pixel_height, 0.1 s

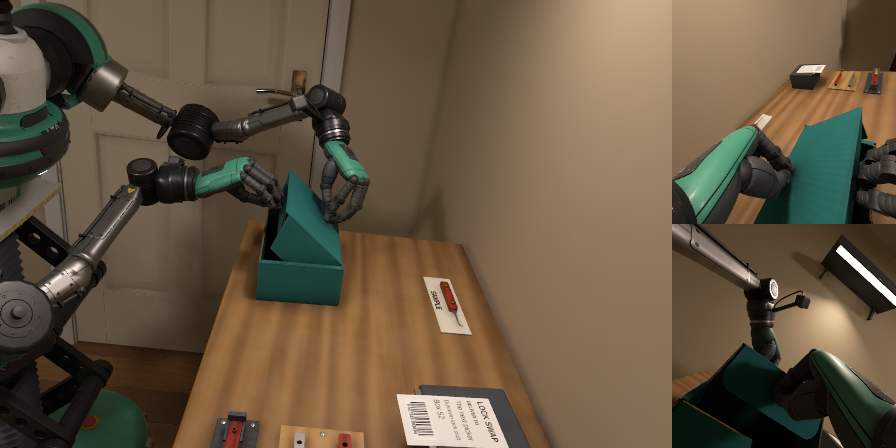R -59 396 893, 83 55 5, 55 -83 4, 0, tips 14 43 124, 21 50 125, 4 49 125, -13 51 122, -28 53 109. L 41 419 909, -23 93 -29, -77 1 63, 0, tips 13 -45 121, 22 -48 125, 4 -50 125, -13 -51 122, -28 -53 110. Base. Camera 532, 5 43 90, 99 -12 0

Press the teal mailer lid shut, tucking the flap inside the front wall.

R273205127500502498501t501502499i500499499m499500500r500501500l500500500 L326212119500501500500t503488496i499505497m500504498r500499500l500500500 B500500500
